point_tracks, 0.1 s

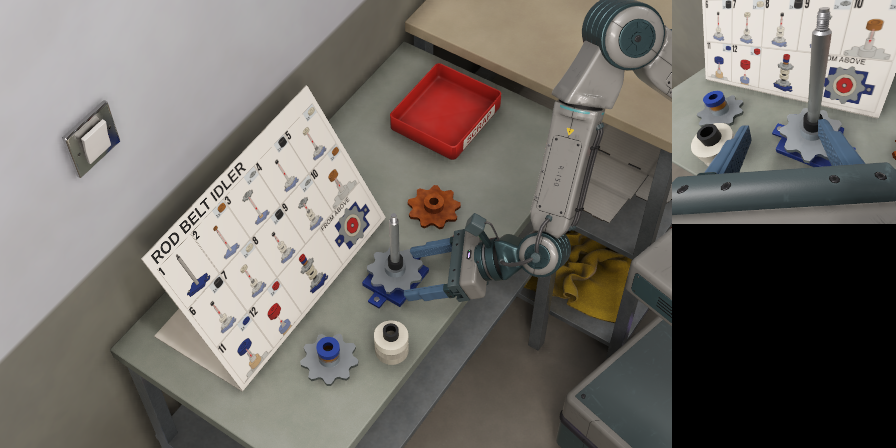R 132 81 1851, -86 17 48, 16 -80 58, 76. Camera 1621, -6 -60 -80
0: (481.9, 260.6, 1.794)
1: (411.3, 296.3, 1.823)
2: (418.2, 248.6, 1.879)

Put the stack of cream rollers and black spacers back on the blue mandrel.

0: (487.3, 282.2, 1.767)
1: (418.7, 325.3, 1.788)
2: (418.4, 275.5, 1.845)
